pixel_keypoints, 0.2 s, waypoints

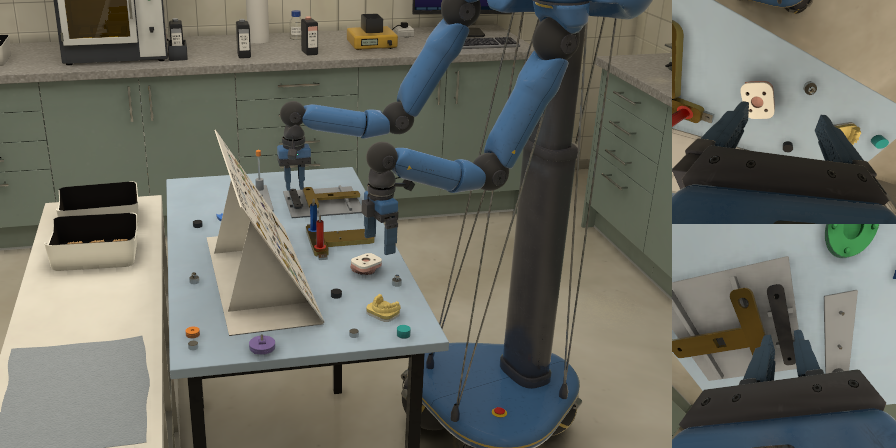R -124 -117 2613, 0 91 42, -98 8 -16, 29. L 110 42 2173, 0 91 42, 43 38 -82, 94. Base. Camera 1065, 0 -91 -42

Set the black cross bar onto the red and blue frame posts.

R457399505468454505449455505 B500500500
